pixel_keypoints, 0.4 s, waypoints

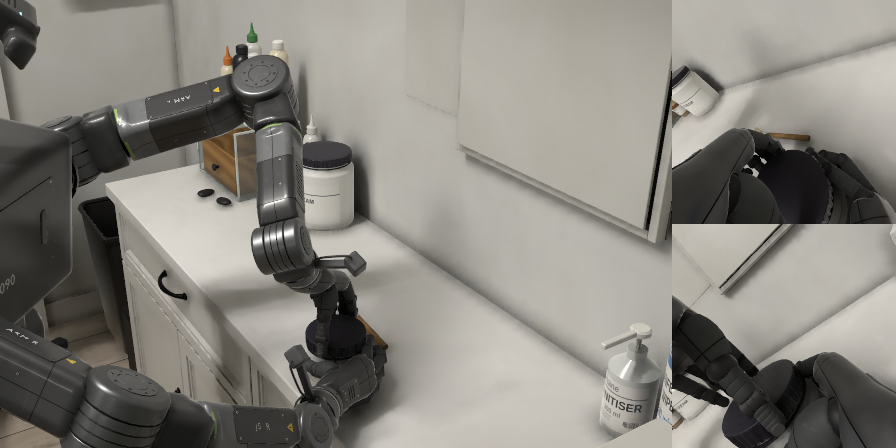R 3 204 1344, -23 -23 94, 96 -21 19, 96, tips 15 -12 123, 22 104 125, 5 100 126, -13 99 122, -28 104 102. L 0 170 1328, 10 92 39, -40 39 -83, 89, tips 14 7 124, 22 -97 125, 4 -96 125, -12 -91 121, -28 -90 109. Camera 811, -1 -90 -43

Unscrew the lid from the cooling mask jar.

R521733504471699505533675503t498557498i498471504m500484499r500493501 L489567497491691503504644497t504442497i498535498m501521498r500507500l500500500
